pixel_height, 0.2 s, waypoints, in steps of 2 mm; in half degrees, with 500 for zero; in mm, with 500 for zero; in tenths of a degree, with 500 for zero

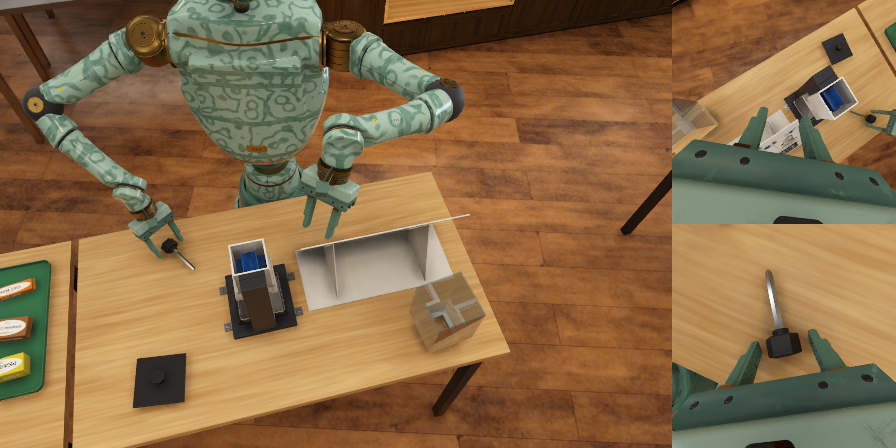R -473 1285 767, 30 91 -27, -66 -1 -75, 66. L -31 918 595, -24 89 -40, -86 0 52, 45. Base. Camera 2109, 1 84 55, 100 -1 0

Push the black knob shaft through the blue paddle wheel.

R168244412500500500444 L318226595 B500500500
